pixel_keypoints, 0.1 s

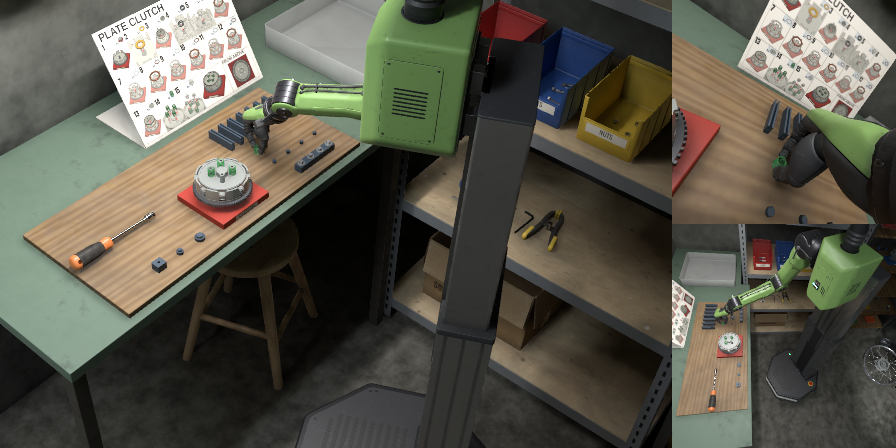R -193 -191 2272, -4 73 69, -64 -55 54, 6, tips 15 31 124, 16 61 126, 7 43 74, -10 40 66. Base. Camera 2317, 4 -73 -69

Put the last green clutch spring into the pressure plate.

R420323500423385501419379499t501507498i501493498m500500497r500500497 B500500500
